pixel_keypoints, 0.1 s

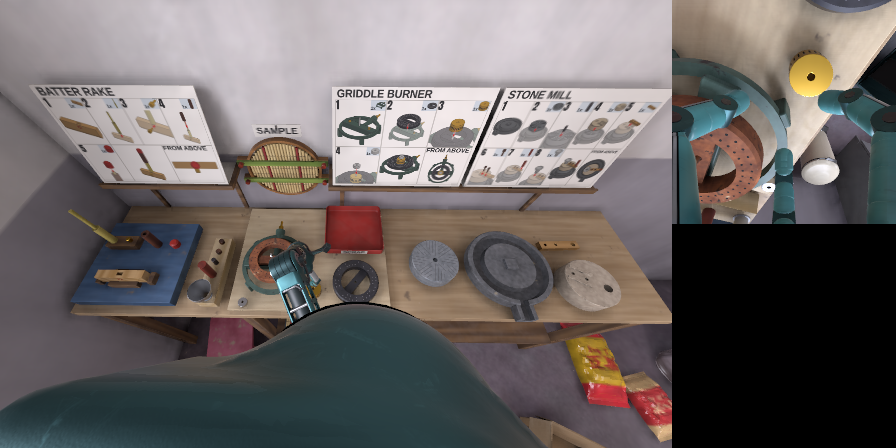R -110 167 820, 0 55 84, -9 83 -55, 67, tips 0 -42 153, 36 21 152, -36 21 152. Base. Camera 1694, 0 -55 -84

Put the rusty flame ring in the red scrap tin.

R443530501456537502444577497t500500500i500500500m500500500 B500500500
